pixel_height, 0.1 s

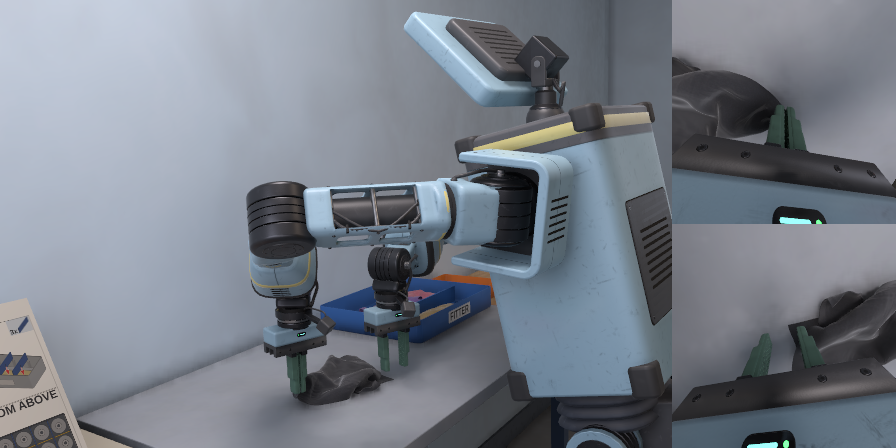R 98 498 1440, 1 100 0, -85 1 -53, 37. L -96 490 1309, 0 100 1, -83 0 -56, 2. Base. Camera 534, -1 14 99, 100 5 0

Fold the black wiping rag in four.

R387363036500500500502 L297385044500500500498 B500500500
